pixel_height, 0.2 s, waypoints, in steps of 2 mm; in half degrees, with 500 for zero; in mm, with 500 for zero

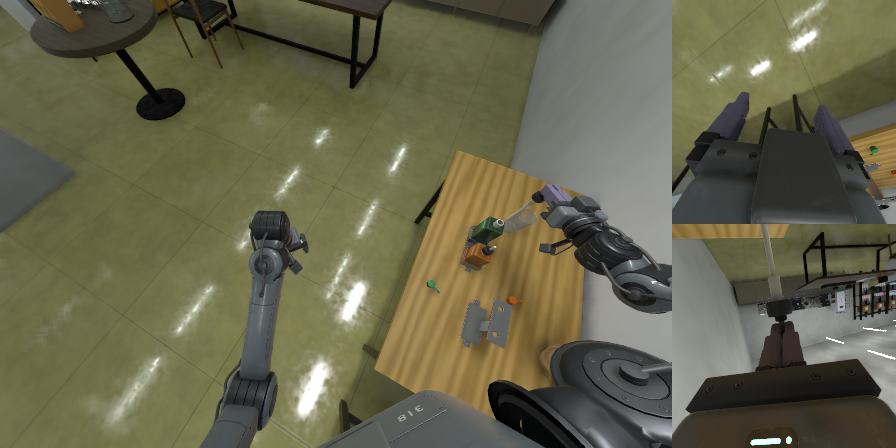R 571 504 332, 12 33 94, -99 1 13, 6. L -144 664 206, 0 100 0, 92 0 38, 94. Camera 1571, 0 91 42, 100 0 0

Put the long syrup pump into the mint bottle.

R544193525501501500499 L288253454500500500500
